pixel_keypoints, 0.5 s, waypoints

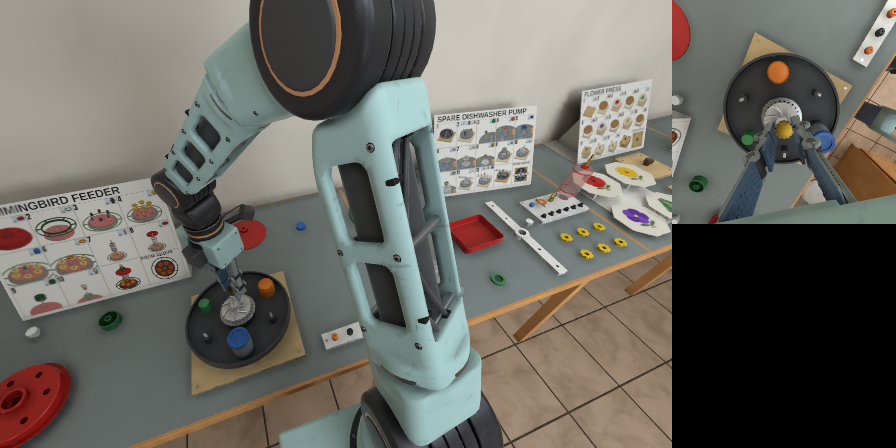R -228 136 639, 1 71 71, 87 34 -35, 24. Base. Camera 728, 0 -70 -71

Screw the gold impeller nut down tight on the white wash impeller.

R375551515388598506396603520 B500500500
